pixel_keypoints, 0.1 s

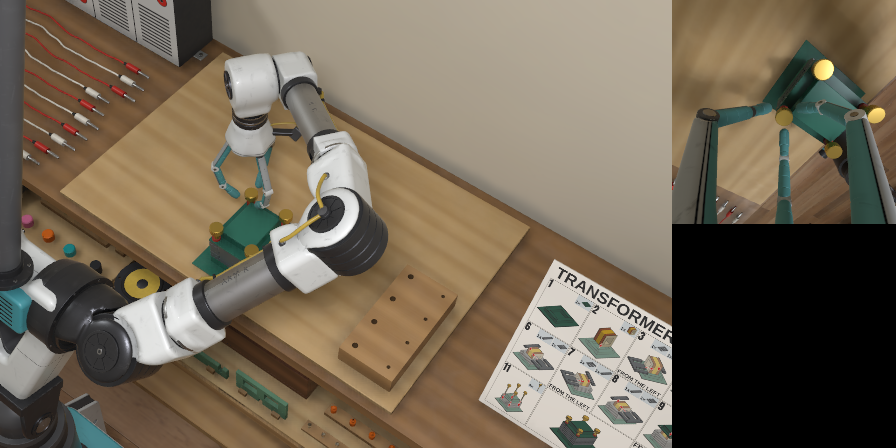R -156 -57 1801, -6 59 80, -48 69 -54, 40, tips 0 -26 200, 23 13 200, -22 13 200. Base. Camera 2343, 6 -59 -80

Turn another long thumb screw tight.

R414389500420436500409469500t500500500i500500500m500500500 B500500500
